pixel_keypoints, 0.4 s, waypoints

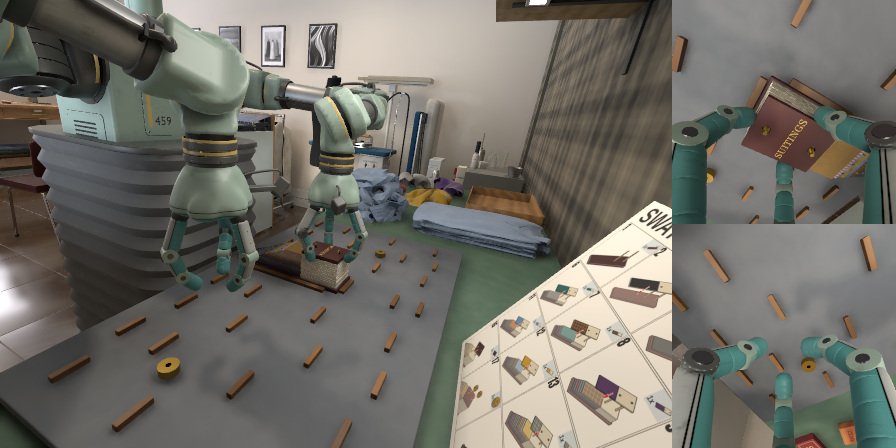R -159 68 420, -8 94 34, 7 34 -94, 37, tips 0 -26 147, 23 13 147, -23 13 147. L -12 49 595, -8 94 34, -82 13 -55, 63, tips 0 40 147, 33 -19 146, -36 -20 147. Base. Camera 330, 8 -94 -34

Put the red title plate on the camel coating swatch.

R378444501388558505375593494t500500500i500500500m500500500 L499447502477543508507535495t500495499i495502499m506505499 B501500500
